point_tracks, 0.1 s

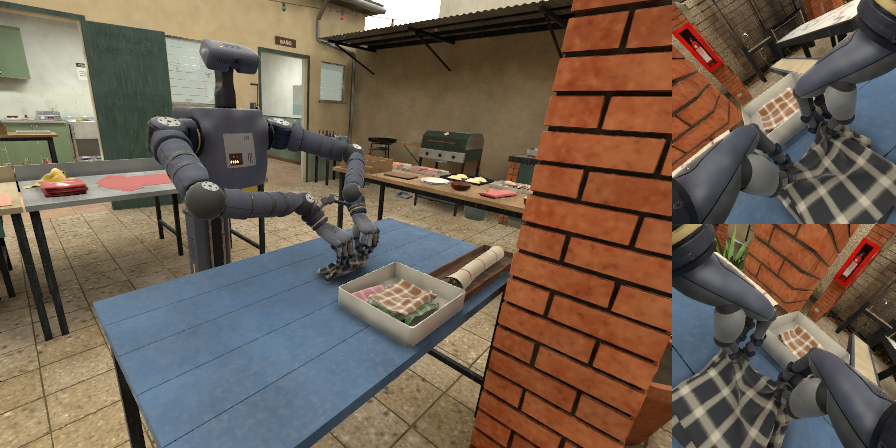R 24 117 1091, 13 92 38, 89 6 -45, 0, tips 18 46 122, 23 58 127, 5 53 125, -13 48 122, -28 49 110. L 84 99 1153, -9 99 14, -54 -17 83, 0, tips 16 -36 125, 21 -50 126, 9 -51 127, -13 -47 121, -27 -49 109. Base. Camera 529, 4 -95 -32
0: (337.7, 225.3, 1.045)
1: (339.6, 259.0, 1.095)
2: (345.1, 259.7, 1.086)
3: (0.018, 0.046, 0.122)
4: (0.023, 0.058, 0.127)
5: (0.005, 0.053, 0.125)
6: (-0.013, 0.048, 0.122)
7: (-0.028, 0.049, 0.110)
10: (363.5, 217.2, 1.136)
11: (358.0, 251.3, 1.161)
12: (361.5, 252.8, 1.144)
13: (0.016, -0.036, 0.125)
14: (0.021, -0.050, 0.126)
15: (0.009, -0.051, 0.127)
16: (-0.013, -0.047, 0.121)
17: (-0.027, -0.049, 0.109)
base: (0.000, 0.000, 0.000)

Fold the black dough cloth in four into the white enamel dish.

0: (337.5, 217.9, 1.037)
1: (338.8, 252.0, 1.088)
2: (344.4, 252.8, 1.079)
3: (0.020, 0.076, 0.104)
4: (0.019, 0.033, 0.115)
5: (0.005, 0.043, 0.120)
6: (-0.012, 0.047, 0.122)
10: (363.6, 210.9, 1.129)
11: (357.8, 245.2, 1.156)
12: (361.3, 246.6, 1.140)
13: (0.021, -0.078, 0.101)
14: (0.018, -0.027, 0.114)
15: (0.005, -0.037, 0.119)
16: (-0.013, -0.047, 0.122)
